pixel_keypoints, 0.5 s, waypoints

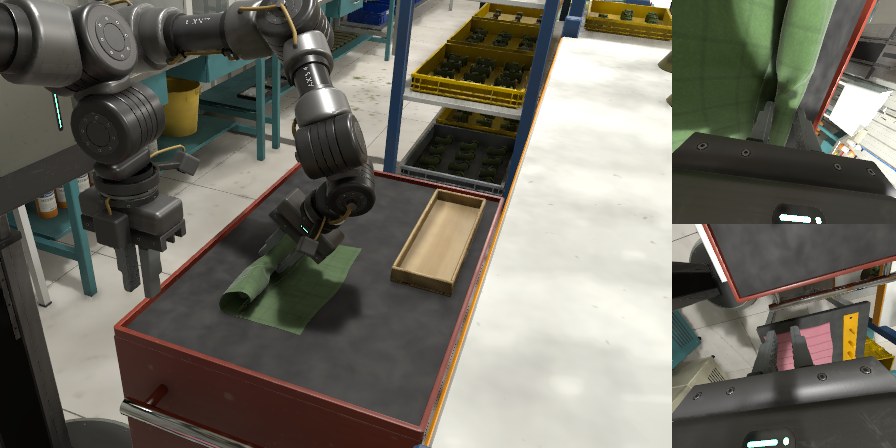R -238 72 749, -5 86 50, 92 23 -31, 20. L -102 55 1022, -60 55 59, -70 -71 -6, 28. Base. Camera 596, 5 -86 -51

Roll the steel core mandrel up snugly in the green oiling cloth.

R294456501 L465467496424530502461564490 B500500500
